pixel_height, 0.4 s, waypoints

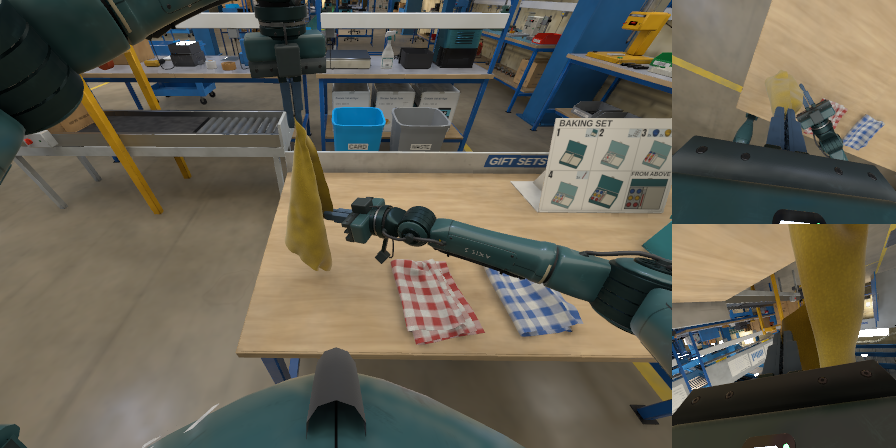R -13 390 454, -80 30 52, -54 -1 -84, 2. L -73 164 447, 1 100 4, 98 -2 22, 3. Base. Head 0 43. Camera 556, 0 68 73, 100 0 0

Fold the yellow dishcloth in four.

R342207186495492479498 L287118393499488500497 B500500500 E505501
